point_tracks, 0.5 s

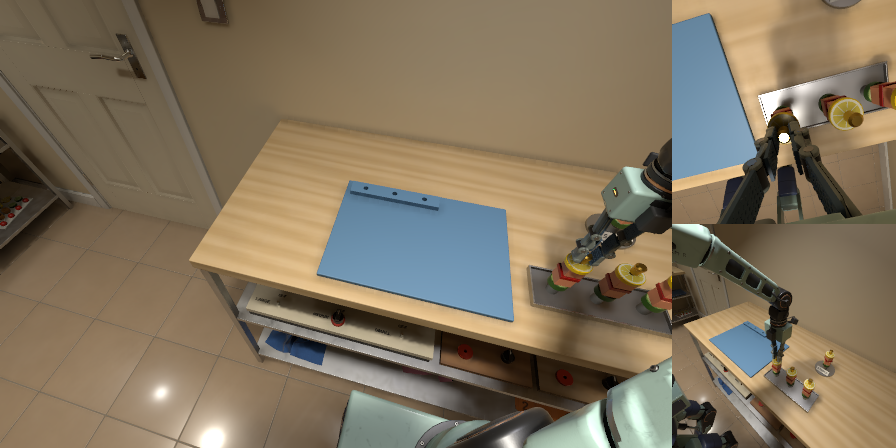R 477 56 608, 1 63 78, 97 20 -17, 17. Base. Camera 659, 0 -63 -78
0: (634.3, 210.7, 0.515)
1: (578.0, 250.5, 0.611)
2: (599.5, 254.7, 0.605)
base: (0.000, 0.000, 0.000)

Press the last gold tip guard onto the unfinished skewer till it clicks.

0: (634.3, 210.6, 0.514)
1: (568.4, 248.6, 0.614)
2: (609.3, 256.5, 0.602)
